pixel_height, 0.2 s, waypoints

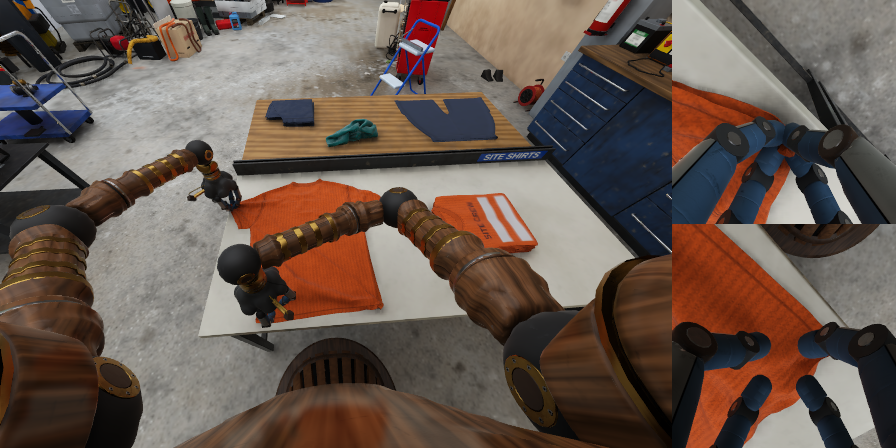R -194 702 194, 0 100 0, -99 0 -11, 39, tips 0 -29 179, 30 0 179, 0 29 179, -30 0 179. L -463 770 634, 0 100 0, -100 0 -10, 2, tips 0 9 180, 11 1 180, -1 -13 180, -15 -1 180. Base. Head -5 55. Camera 805, 0 82 57, 100 0 0

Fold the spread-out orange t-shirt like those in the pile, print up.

R271302103500500500501t500500500i500500500m500500500r500500500 L230205037500500500498t500467475i456499461m501545462r546501462 B500500500 E499500
